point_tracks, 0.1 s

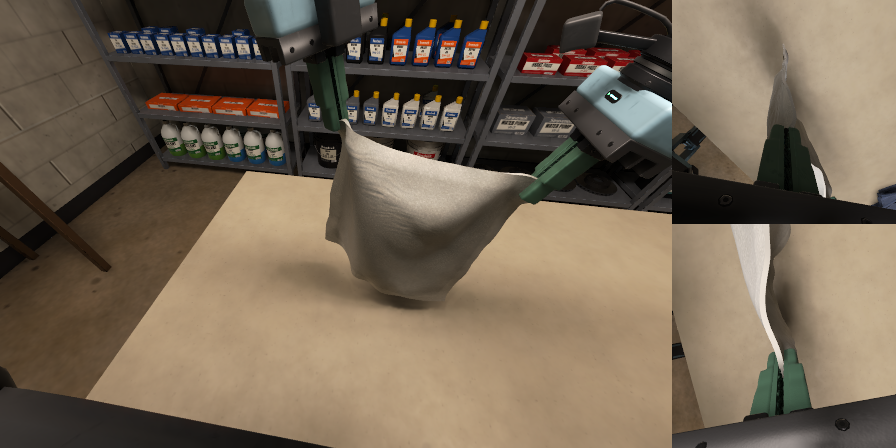R 238 -41 316, -32 61 73, 21 -70 68, 3. L -1 -126 309, 18 69 70, 77 -55 33, 3. Base. Head 8 46. Camera 1338, 0 -70 -72
0: (651.6, 92.3, 0.228)
1: (535.0, 194.7, 0.308)
2: (529.3, 183.1, 0.323)
10: (308.4, -20.5, 0.224)
11: (341.8, 112.0, 0.312)
12: (326.8, 120.0, 0.305)
base: (0.000, 0.000, 0.000)
head: (0.148, 0.800)

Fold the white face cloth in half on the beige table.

0: (651.7, 83.1, 0.222)
1: (539.3, 192.7, 0.302)
2: (533.5, 182.1, 0.316)
10: (302.8, -2.7, 0.226)
11: (336.6, 124.1, 0.315)
12: (321.9, 133.5, 0.304)
head: (0.148, 0.802)
